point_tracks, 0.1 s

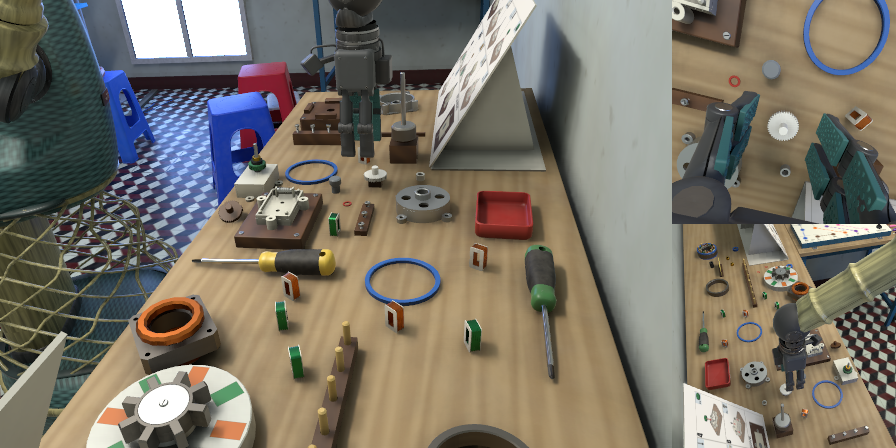R 41 -138 892, 6 86 51, 23 -51 83, 56. Camera 423, -8 -86 -51
0: (357.5, 62.5, 0.831)
1: (356.0, 146.7, 0.861)
2: (365.1, 128.7, 0.924)

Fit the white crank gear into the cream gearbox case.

0: (359.7, 61.5, 0.833)
1: (360.3, 145.6, 0.863)
2: (367.6, 127.4, 0.926)
